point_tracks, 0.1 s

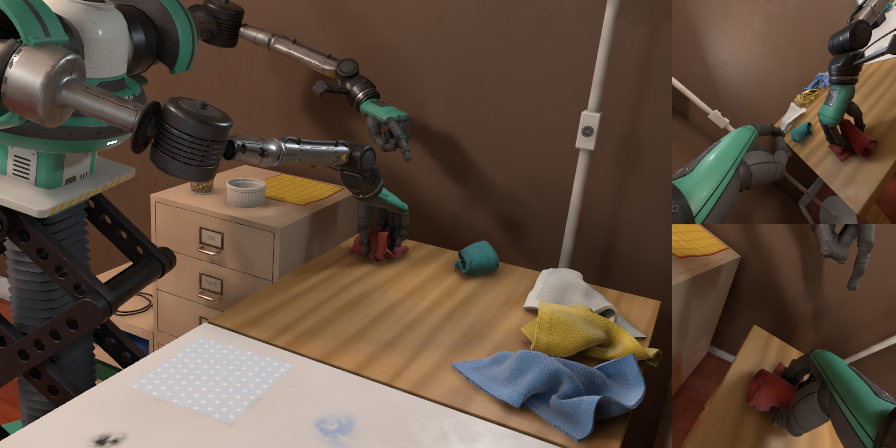R 75 39 1336, -4 94 34, 64 -24 73, 26, tips 15 23 125, 21 64 125, 4 65 125, -13 59 122, -27 61 109. L 112 -132 1444, 16 98 7, -63 5 78, 0, tips 33 -78 94, 29 -110 121, 6 -41 64, -10 -37 59, -22 -38 54. Base. Camera 670, 7 -94 -33
0: (377.8, 183.5, 1.296)
1: (366.7, 246.8, 1.319)
2: (381.1, 240.5, 1.353)
3: (0.015, 0.023, 0.125)
4: (0.021, 0.064, 0.125)
5: (0.004, 0.065, 0.125)
6: (-0.013, 0.059, 0.122)
7: (-0.027, 0.061, 0.109)
10: (380.3, 101.2, 1.436)
11: (386.0, 159.6, 1.452)
12: (392.6, 158.4, 1.436)
13: (0.033, -0.078, 0.094)
14: (0.029, -0.110, 0.121)
15: (0.006, -0.041, 0.064)
16: (-0.010, -0.037, 0.059)
17: (-0.022, -0.038, 0.054)
base: (0.000, 0.000, 0.000)

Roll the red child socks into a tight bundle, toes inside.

0: (378.8, 181.0, 1.314)
1: (368.4, 243.2, 1.339)
2: (381.8, 237.4, 1.371)
3: (0.015, 0.025, 0.125)
5: (0.004, 0.064, 0.125)
10: (380.3, 101.1, 1.435)
11: (386.0, 159.5, 1.451)
12: (392.7, 158.3, 1.436)
14: (0.028, -0.110, 0.122)
